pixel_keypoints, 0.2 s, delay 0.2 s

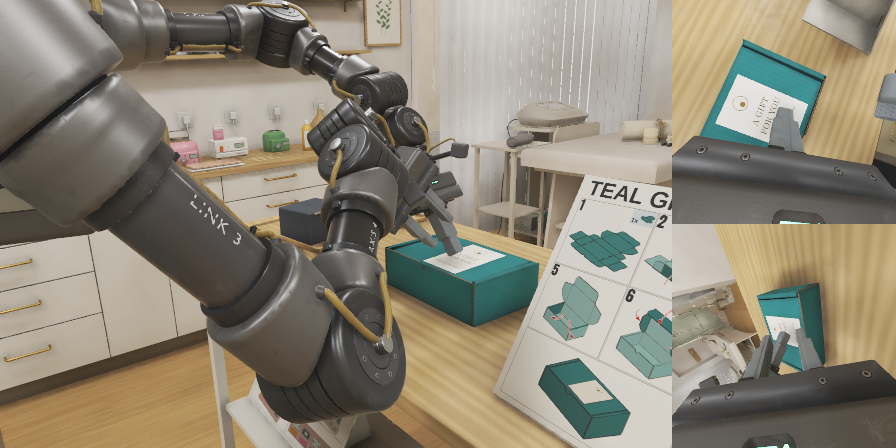R 145 5 779, 64 54 54, -56 81 -14, 33. L 191 37 871, 40 90 -16, -75 22 -63, 0. Base. Camera 1271, -5 -96 -28

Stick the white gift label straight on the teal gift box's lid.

R555406459614465463588518457 L580449501608549501615545501 B500500500
